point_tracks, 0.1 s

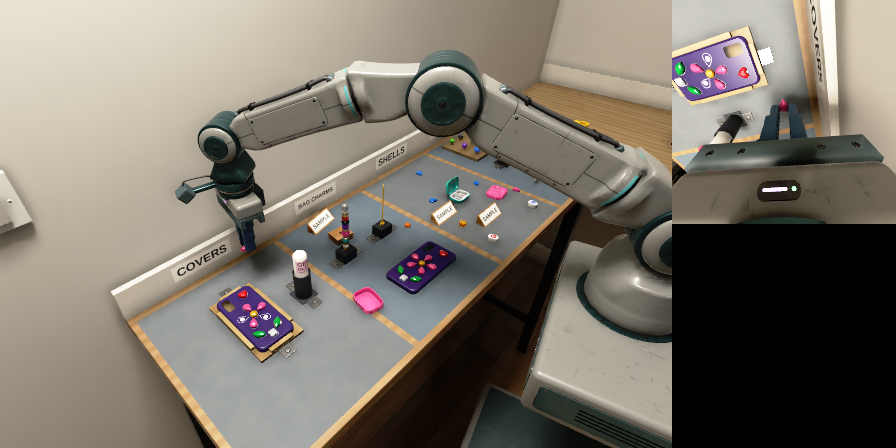R -174 35 835, 4 80 61, -56 -49 67, 13. Base. Camera 611, -4 -79 -61
0: (235.5, 189.5, 0.763)
1: (250.0, 245.4, 0.824)
2: (243.0, 236.8, 0.847)
base: (0.000, 0.000, 0.000)

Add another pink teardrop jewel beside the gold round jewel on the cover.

0: (231.0, 205.7, 0.714)
1: (244.2, 264.1, 0.776)
2: (241.2, 254.1, 0.798)
